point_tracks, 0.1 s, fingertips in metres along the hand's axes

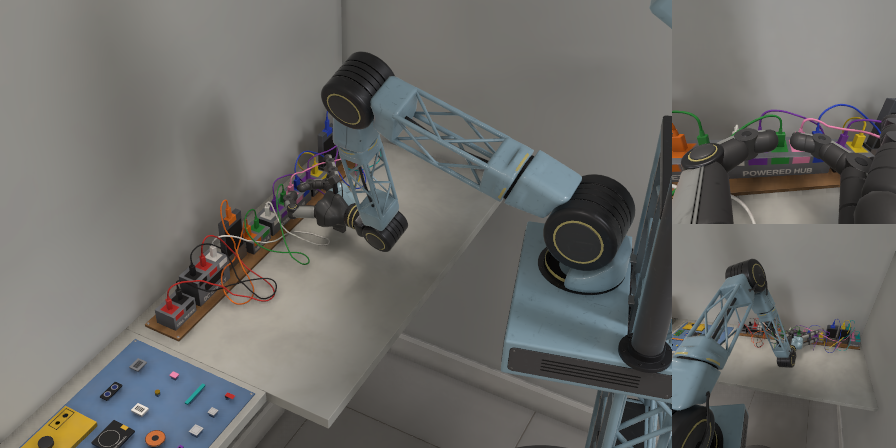R -101 -82 2356, -78 -34 53, 62 -52 59, 13, tips 0 -19 158, 30 123 158, 0 18 160, -30 124 158. Base. Camera 2290, -2 -79 -61
0: (331.7, 205.7, 2.293)
1: (289.7, 193.3, 2.346)
2: (298.4, 186.6, 2.366)
3 thumb: (0.000, -0.019, 0.158)
4 index: (0.030, 0.123, 0.158)
5 middle: (0.000, 0.018, 0.160)
6 ring: (-0.030, 0.124, 0.158)
base: (0.000, 0.000, 0.000)

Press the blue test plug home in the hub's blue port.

0: (340.8, 206.0, 2.275)
1: (298.2, 193.6, 2.328)
2: (307.0, 186.7, 2.348)
3 thumb: (0.000, -0.020, 0.158)
4 index: (0.030, 0.124, 0.157)
5 middle: (0.000, 0.017, 0.160)
6 ring: (-0.030, 0.124, 0.157)
base: (0.000, 0.000, 0.001)
